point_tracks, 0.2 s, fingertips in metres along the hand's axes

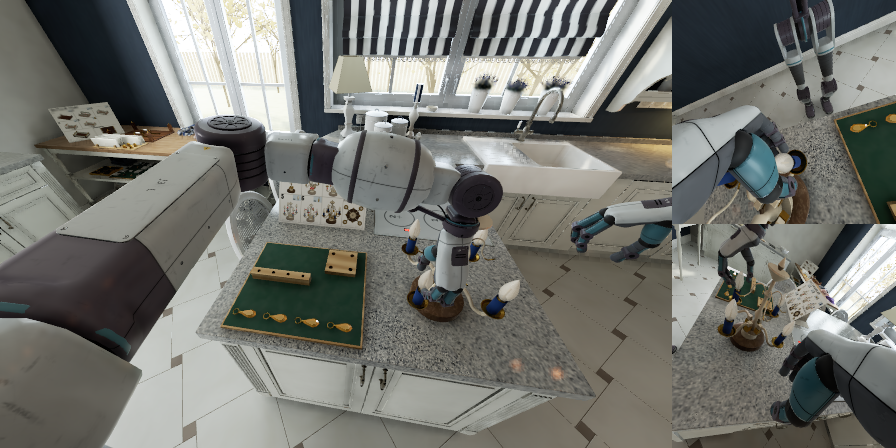R 678 67 574, 0 77 64, -82 -36 44, 46, tips 21 25 153, 30 91 154, 6 92 154. L 228 138 567, -6 43 90, -11 -90 42, 43, tips 22 -27 153, 29 -90 155, 6 -90 155. Base. Head 13 40. Camera 697, 0 -77 -64
0: (640.0, 211.4, 0.498)
1: (617.6, 254.6, 0.559)
2: (582.7, 244.0, 0.588)
3 thumb: (0.021, 0.025, 0.153)
4 index: (0.030, 0.091, 0.154)
5 middle: (0.006, 0.092, 0.154)
10: (449.6, 265.3, 0.458)
11: (421.6, 265.4, 0.580)
12: (428.5, 290.3, 0.553)
13 thumb: (0.022, -0.027, 0.153)
14 index: (0.029, -0.090, 0.155)
15 middle: (0.006, -0.090, 0.155)
base: (0.000, 0.000, 0.000)
head: (0.219, 0.690)

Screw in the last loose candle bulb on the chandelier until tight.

0: (639.1, 211.9, 0.499)
1: (616.9, 255.0, 0.560)
2: (582.1, 244.4, 0.589)
4 index: (0.029, 0.091, 0.155)
10: (459.0, 262.0, 0.466)
11: (417.1, 267.9, 0.575)
12: (433.6, 289.2, 0.557)
13 thumb: (0.022, -0.026, 0.153)
14 index: (0.029, -0.089, 0.155)
head: (0.217, 0.690)
